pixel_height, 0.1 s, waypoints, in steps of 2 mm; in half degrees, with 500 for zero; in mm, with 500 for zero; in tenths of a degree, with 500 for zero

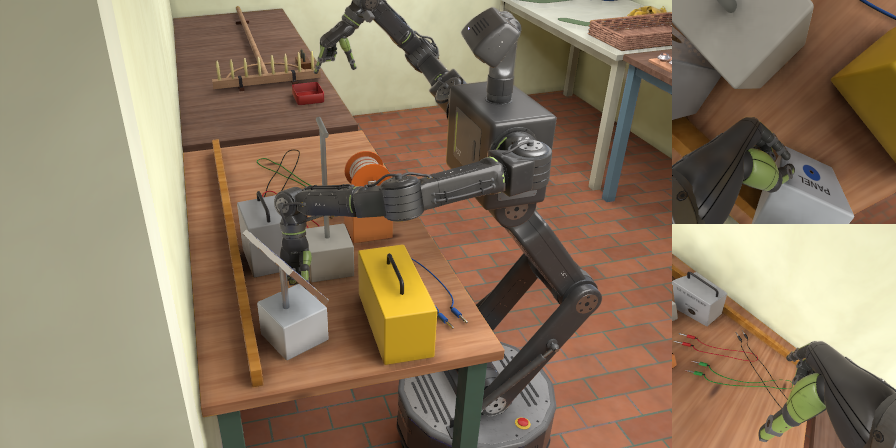R -25 665 1968, 0 100 0, -97 0 -22, 72, tips 15 -12 123, 16 105 124, 6 44 75, -10 40 67, -21 39 59. L -107 999 1295, 11 59 -80, 9 -81 -59, 0, tips 14 -36 124, 16 -58 126, 6 -44 74, -10 -40 66, -22 -39 59. Base. Camera 1891, -2 53 85, 100 3 0

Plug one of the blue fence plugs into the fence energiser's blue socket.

R334067613500500500499t500500500i500500500m500500500r500500500l499500501 L308282453500501500500t499501500i500500499m500500500r500500500l500500500 B500500500
